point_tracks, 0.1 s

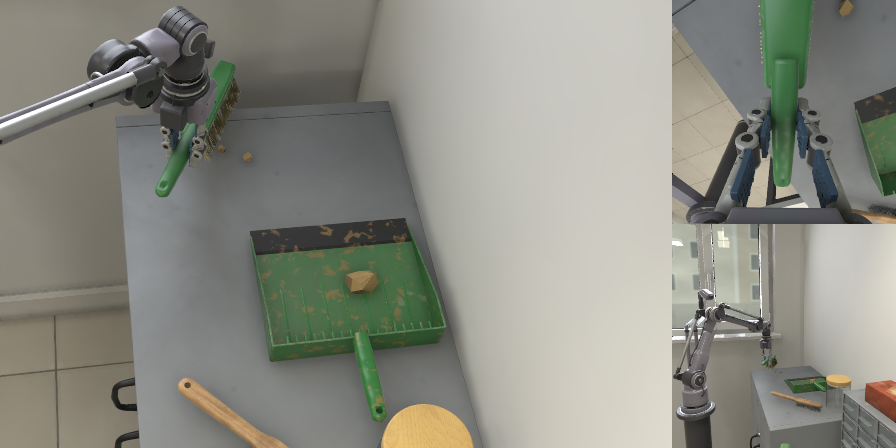R -218 -105 1375, -12 56 82, 96 29 -5, 21. Camera 1200, 13 -55 -82
0: (182.7, 94.0, 1.276)
1: (169.9, 145.8, 1.376)
2: (196.7, 153.9, 1.374)

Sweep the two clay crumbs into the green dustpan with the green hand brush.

0: (185.4, 99.1, 1.269)
1: (179.5, 153.3, 1.368)
2: (193.5, 155.9, 1.369)
